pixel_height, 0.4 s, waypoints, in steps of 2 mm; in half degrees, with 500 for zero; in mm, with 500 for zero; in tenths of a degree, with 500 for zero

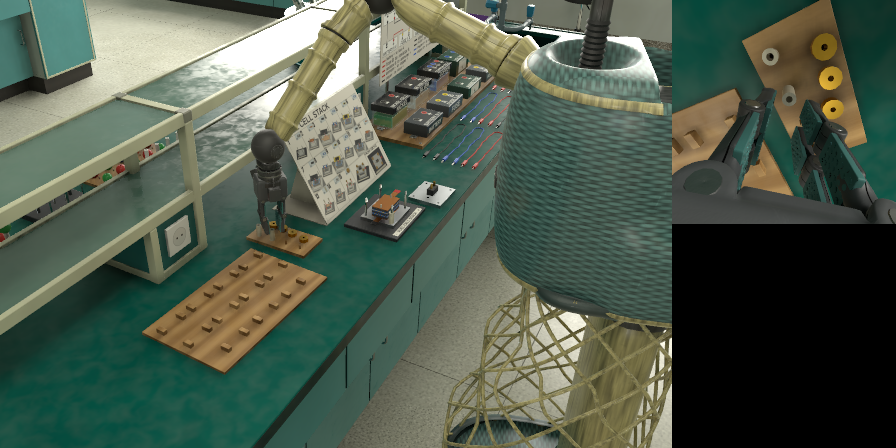R -177 1030 1637, 0 100 0, 94 0 33, 28. Base. Camera 1934, 0 53 85, 100 0 0

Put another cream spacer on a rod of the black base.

R272230439 B500500500
